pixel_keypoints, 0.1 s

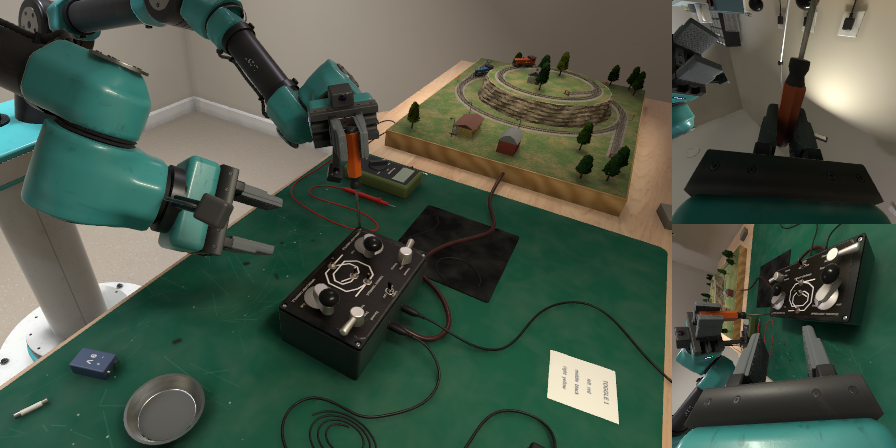R -86 2 522, 79 25 56, -16 97 -20, 44. L 21 -106 593, 15 59 -79, 98 -17 6, 17. Camera 465, 4 -80 -60

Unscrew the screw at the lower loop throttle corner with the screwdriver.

R322458501431461500420541500 L489332497524379504509384500
